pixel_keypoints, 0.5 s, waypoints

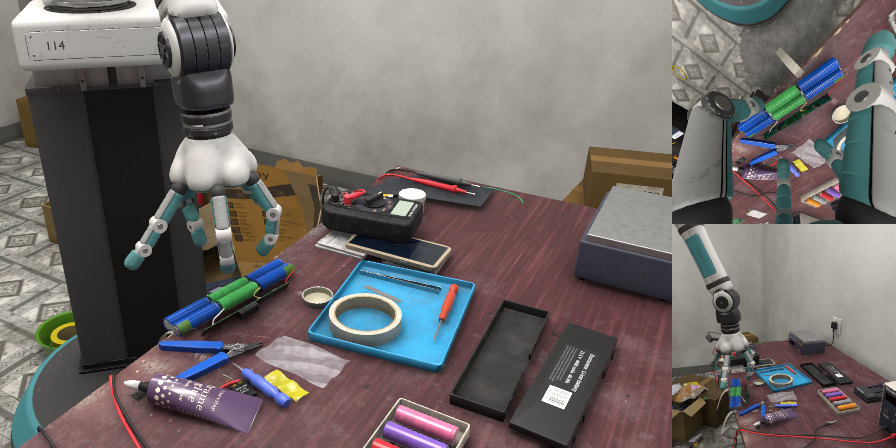R -143 28 857, 6 92 39, 75 22 -62, 82, tips 0 -50 147, 111 -36 131, 29 39 147, -29 39 147, -111 -36 131. Camera 1254, 0 -89 -45

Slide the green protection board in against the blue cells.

R375401503363519504415548500t500500500i503499497m501501500r499501500l497499497
